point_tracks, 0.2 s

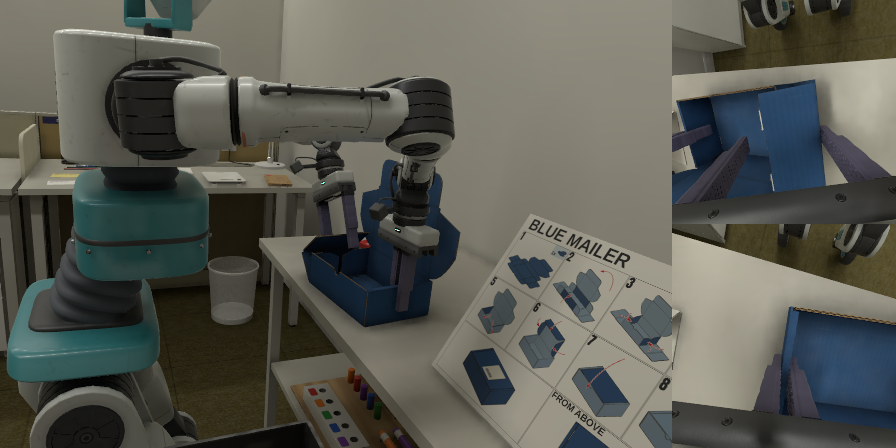R 125 156 1012, -8 96 27, -49 -27 83, 9. L 11 52 1195, 13 98 -11, -48 16 86, 104. Base. Camera 447, 8 -96 -27
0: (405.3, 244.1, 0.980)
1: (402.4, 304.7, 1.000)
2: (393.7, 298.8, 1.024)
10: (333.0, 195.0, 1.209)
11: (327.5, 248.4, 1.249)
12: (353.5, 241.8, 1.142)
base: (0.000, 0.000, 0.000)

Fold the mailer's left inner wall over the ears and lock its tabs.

0: (405.2, 247.7, 0.981)
1: (400.9, 307.2, 1.005)
2: (394.9, 303.1, 1.022)
10: (336.6, 192.3, 1.194)
11: (331.4, 246.8, 1.233)
12: (357.9, 239.1, 1.126)
